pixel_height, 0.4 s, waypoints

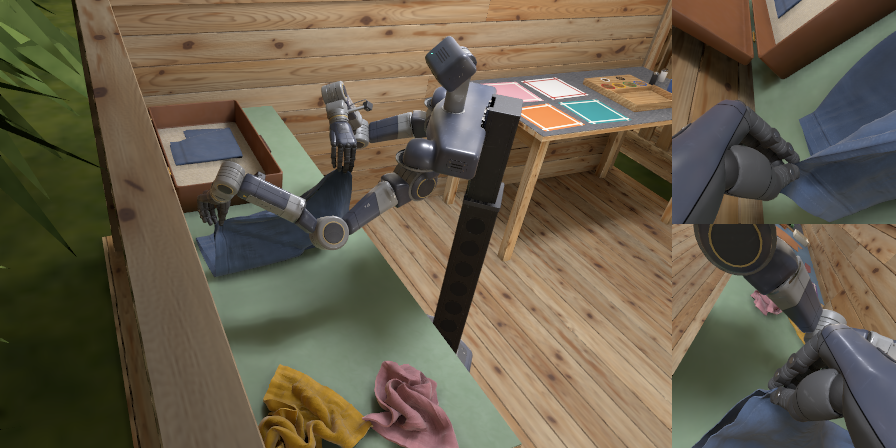R 112 874 1543, 9 97 -23, 21 -24 -95, 0, tips 14 41 125, 22 50 125, 4 50 127, -13 47 122, -28 49 110. L -256 984 1375, 0 100 0, 54 0 -84, 0, tips 16 -40 124, 22 -52 126, 4 -47 125, -13 -47 121, -28 -49 110. Base. Camera 1165, 5 58 82, 100 -9 0

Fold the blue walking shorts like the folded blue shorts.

R344170262498500498500t508546470i496473484m501484490r500500500l500500500 L217218173500500501500t506456471i496529484m502513492r500500500l500500500 B500500500
